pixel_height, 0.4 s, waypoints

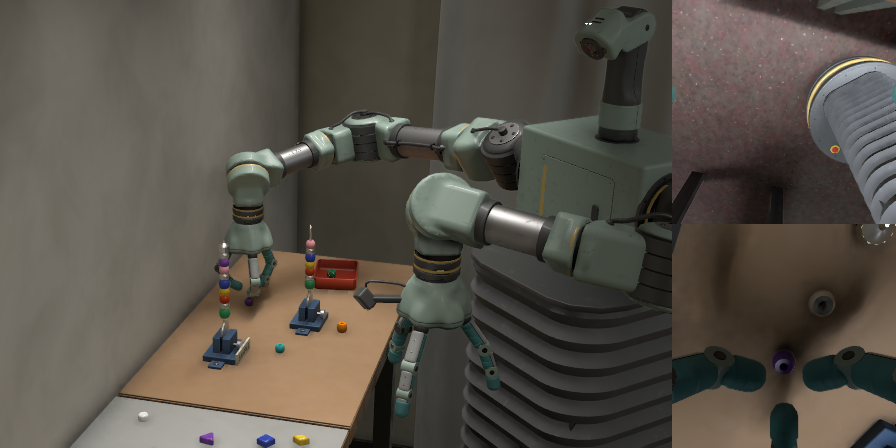R -152 813 1875, 1 100 0, 97 -1 -24, 26, tips 0 -21 132, 19 11 132, -18 11 132. L 139 642 1202, 0 100 0, -51 0 86, 142, tips 0 82 147, 71 -41 147, -71 -41 147. Base. Camera 844, 1 34 94, 100 -2 0

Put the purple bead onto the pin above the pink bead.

R248304000500500500501t500499499i500500500m500500500 L429379202500500500500 B500500500
